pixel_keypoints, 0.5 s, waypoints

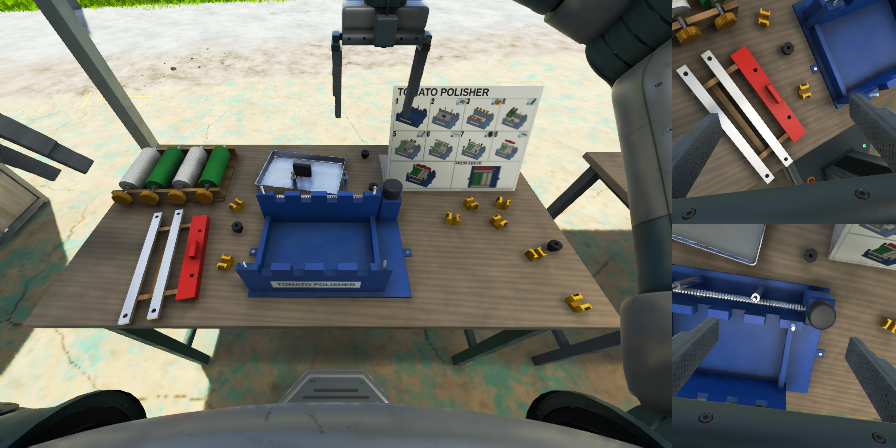R 74 -233 507, 0 61 79, 100 0 0, 128. L -447 -92 406, 43 39 82, 88 0 -47, 128. Base. Head 0 52. Camera 567, 0 -61 -79

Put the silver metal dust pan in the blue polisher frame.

R543224501 L155365600271420512266420581 B500500500 E501500
